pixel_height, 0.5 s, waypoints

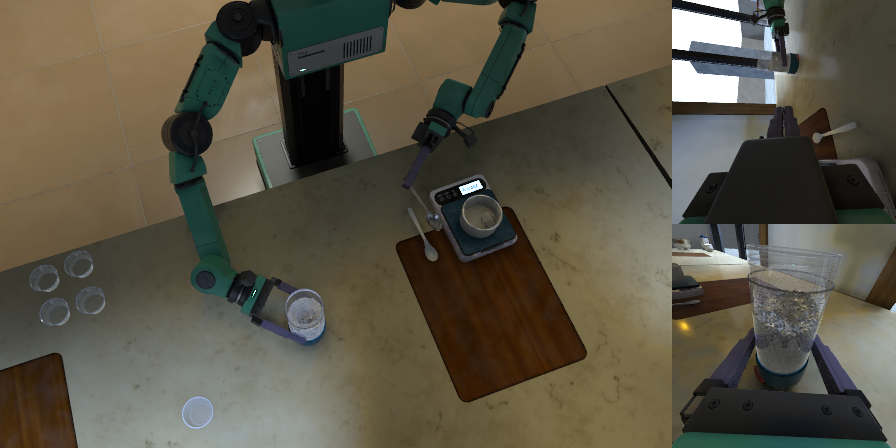R -61 1303 376, 90 24 -37, -38 0 -92, 74. L 156 1235 671, -47 22 -85, -8 95 29, 2. Camera 1363, 0 91 42, 100 0 0

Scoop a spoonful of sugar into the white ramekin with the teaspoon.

R307320060500500500494 L381191108511518463498
